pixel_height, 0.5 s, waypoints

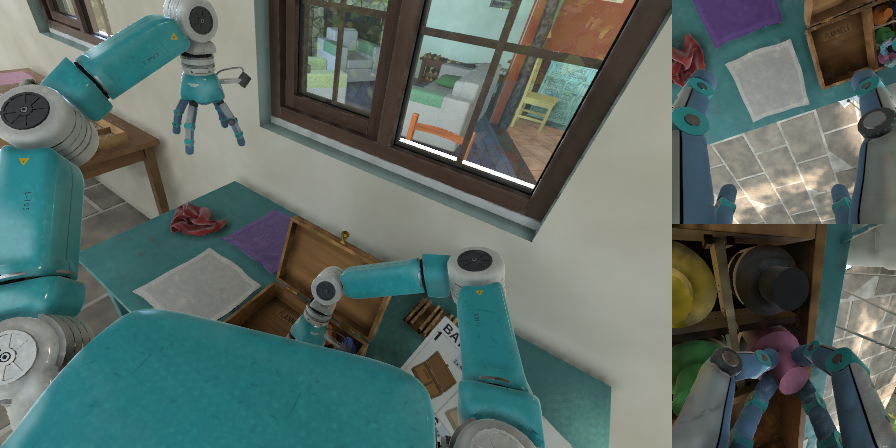R -22 726 401, -29 89 -34, -94 -34 -9, 21, tips 0 -15 122, 17 0 123, 0 20 123, -16 0 122. L -243 305 666, 0 100 0, 98 0 -20, 126, tips 0 73 123, 73 0 123, 0 -73 123, -73 0 123. Base. Camera 811, 6 61 79, 100 -10 0

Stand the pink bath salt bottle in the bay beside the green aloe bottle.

R295365073500500500485t500510495i480505490m502479489r517505490 L207134506 B500500500
